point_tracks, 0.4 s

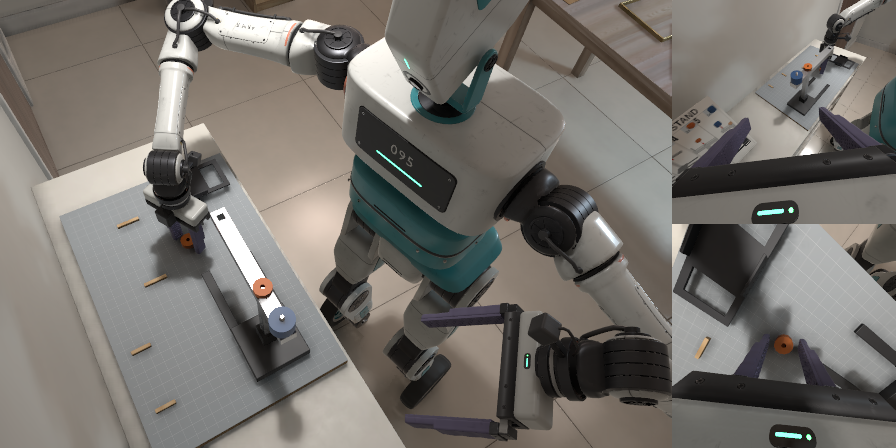R -330 36 1218, -6 54 84, 86 46 -24, 54. L 121 196 735, -75 17 64, 23 -84 49, 128. Base. Camera 1095, 6 -54 -84
0: (177.7, 209.2, 1.117)
1: (174.6, 231.6, 1.226)
2: (200.6, 247.0, 1.209)
10: (509.1, 367.7, 0.659)
11: (432.0, 317.1, 0.772)
12: (415.7, 423.5, 0.699)
base: (0.000, 0.000, 0.000)

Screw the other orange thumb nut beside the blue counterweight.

0: (177.7, 209.2, 1.117)
1: (180.4, 235.0, 1.222)
2: (194.7, 243.5, 1.213)
